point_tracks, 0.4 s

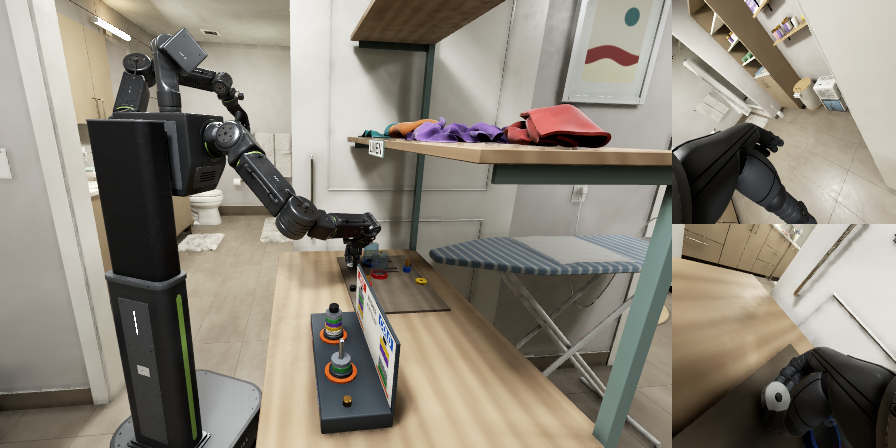R 60 151 1214, -2 96 27, -34 -26 91, 30, tips 13 16 104, 20 58 105, 5 58 105, -8 34 54, -18 33 49. L -406 -400 1394, -2 96 27, -31 25 -92, 81, tips 13 10 103, 18 -89 104, 3 -90 105, -11 -90 102, -24 -88 86. Base. Camera 493, 2 -96 -27
0: (351.9, 232.7, 1.182)
1: (353.5, 265.7, 1.192)
2: (348.4, 260.8, 1.237)
3: (0.013, 0.016, 0.104)
4: (0.020, 0.058, 0.105)
5: (0.005, 0.058, 0.105)
6: (-0.008, 0.034, 0.054)
7: (-0.018, 0.033, 0.049)
10: (239.3, 100.4, 1.362)
11: (233.9, 129.9, 1.348)
12: (247.3, 130.2, 1.440)
13: (0.013, 0.010, 0.103)
14: (0.018, -0.089, 0.104)
15: (0.003, -0.090, 0.105)
16: (-0.011, -0.090, 0.102)
17: (-0.024, -0.088, 0.086)
base: (0.000, 0.000, 0.000)

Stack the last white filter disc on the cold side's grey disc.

0: (350.4, 228.5, 1.160)
1: (350.8, 261.5, 1.176)
2: (347.9, 258.1, 1.207)
3: (0.015, 0.039, 0.098)
4: (0.018, 0.045, 0.102)
5: (0.004, 0.047, 0.102)
6: (-0.008, 0.034, 0.051)
7: (-0.017, 0.033, 0.046)
